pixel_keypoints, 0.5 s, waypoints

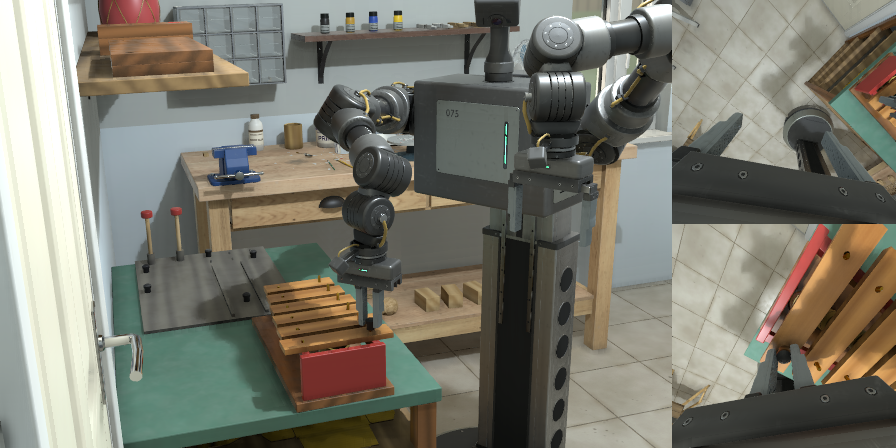R 64 178 1461, 3 95 30, -88 -12 46, 19. L 334 10 1219, 3 96 29, -72 -18 67, 110. Base. Camera 740, -3 -96 -29

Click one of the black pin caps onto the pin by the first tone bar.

R532557502538648505529645499 L715396500 B500500500
